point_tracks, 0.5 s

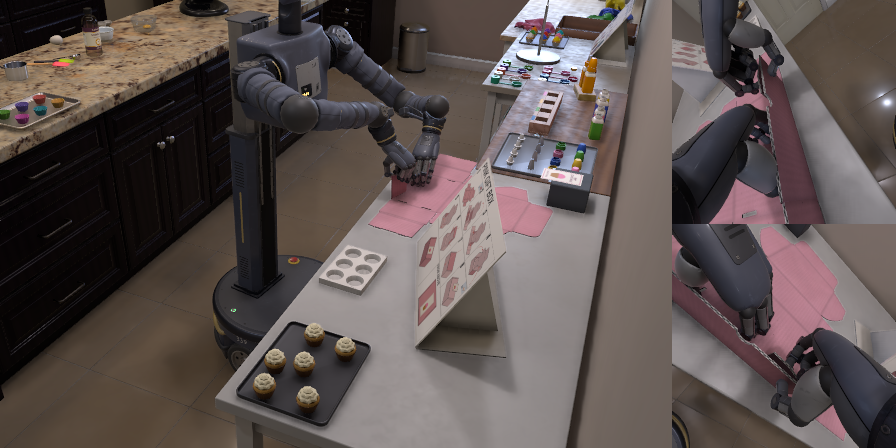R 183 -123 1992, -15 82 55, 93 31 -21, 5, tips 18 32 106, 18 59 106, 6 45 63, -10 43 56, -22 42 51. L 255 -147 2091, -2 86 51, 37 -47 80, 61, tips 17 -10 125, 21 -85 126, 4 -85 125, -12 -86 122, -28 -88 109. Base. Camera 964, 3 -86 -52
0: (405.2, 145.6, 1.926)
1: (392.9, 180.3, 1.995)
2: (400.8, 182.8, 1.989)
3: (0.018, 0.032, 0.106)
4: (0.018, 0.059, 0.106)
5: (0.006, 0.045, 0.063)
6: (-0.010, 0.043, 0.056)
7: (-0.022, 0.042, 0.051)
10: (420.4, 140.0, 2.029)
11: (420.6, 170.3, 2.123)
12: (413.5, 181.1, 2.058)
13: (0.017, -0.010, 0.125)
14: (0.021, -0.085, 0.126)
15: (0.004, -0.085, 0.125)
16: (-0.012, -0.086, 0.122)
17: (-0.028, -0.088, 0.109)
base: (0.000, 0.000, 0.000)

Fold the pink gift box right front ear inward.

0: (405.8, 134.0, 1.895)
1: (390.6, 169.8, 1.961)
2: (405.9, 172.9, 1.957)
3: (0.016, 0.018, 0.107)
4: (0.016, 0.075, 0.107)
5: (0.006, 0.043, 0.071)
6: (-0.010, 0.041, 0.063)
7: (-0.021, 0.039, 0.057)
10: (420.3, 144.2, 2.038)
11: (420.2, 173.9, 2.134)
12: (412.8, 185.2, 2.066)
13: (0.016, -0.007, 0.124)
14: (0.022, -0.085, 0.126)
15: (0.005, -0.088, 0.126)
16: (-0.012, -0.087, 0.122)
